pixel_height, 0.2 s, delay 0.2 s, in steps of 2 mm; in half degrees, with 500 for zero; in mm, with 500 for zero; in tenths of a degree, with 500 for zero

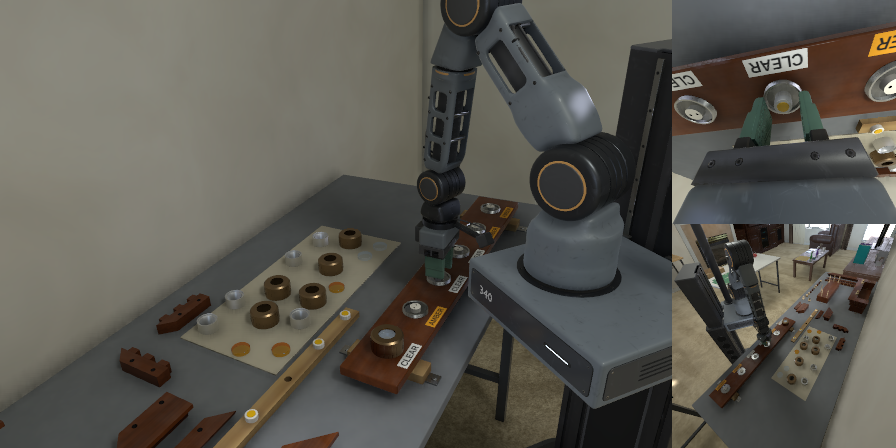R 178 601 974, 0 100 0, -50 0 -86, 36. Base. Camera 1474, -3 45 89, 100 6 0

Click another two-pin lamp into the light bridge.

R418268449500504500500 B500500500
